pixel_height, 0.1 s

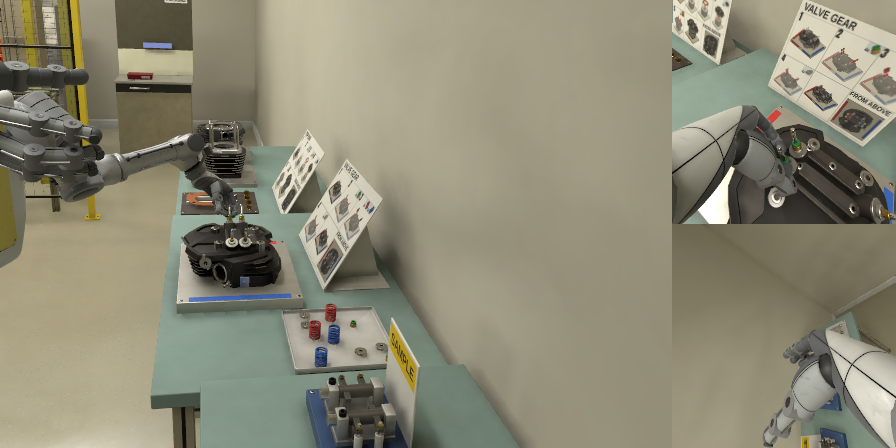R -237 117 612, 91 5 41, 36 40 -84, 104, tips 9 -10 133, 25 112 135, 7 113 135, -11 113 131. L -273 634 1743, 40 73 -55, -45 -36 -81, 7, tips 17 -34 122, 18 -67 124, 7 -47 79, -11 -43 71. Base. Camera 790, 2 35 94, 100 -5 0

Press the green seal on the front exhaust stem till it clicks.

R079103673500500500500 L229214160500500500495t501497500i501504500m500500501r500500500 B500500500
